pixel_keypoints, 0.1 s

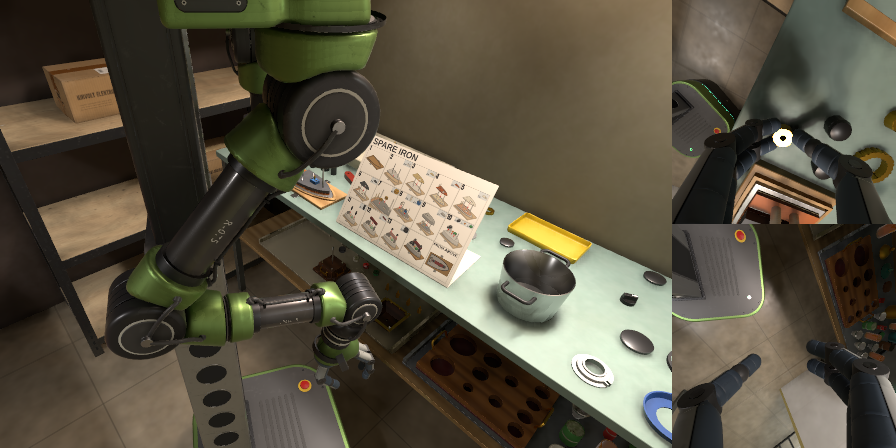R 28 326 871, 25 72 65, 91 -41 11, 49, tips 0 -34 146, 12 32 147, -12 32 147. L -247 -201 1549, -4 81 58, 38 -53 76, 12, tips 0 16 145, 12 -12 146, -12 -13 146. Base. Camera 775, 4 -81 -59

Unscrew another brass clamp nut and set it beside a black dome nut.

R498681500497736500527713500t500500500i500500500m500500500 L433378502436419499434423505t500500500m500501499 B500500500
